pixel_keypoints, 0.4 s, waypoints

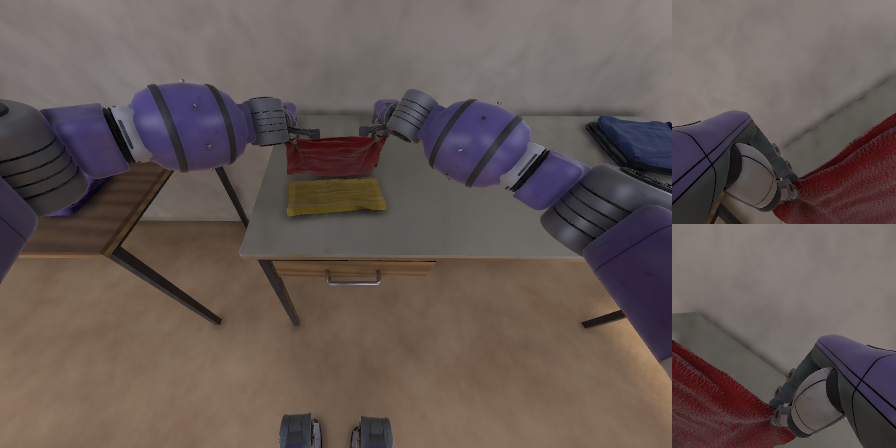R 112 -242 610, -2 24 97, -5 -97 24, 0, tips 15 39 124, 22 51 126, 3 49 125, -12 47 122. L -114 -231 601, -2 24 97, 4 97 -24, 0, tips 16 -40 124, 21 -54 127, 5 -49 125, -13 -47 121. Base. Head 0 52. Camera 1264, 0 -62 -78

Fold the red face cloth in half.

R550315500540371500539361500t506541476i495473485m502489494r500500500 L448320500457376500457366500t505460476i497528486m500512493r500500500 E501500
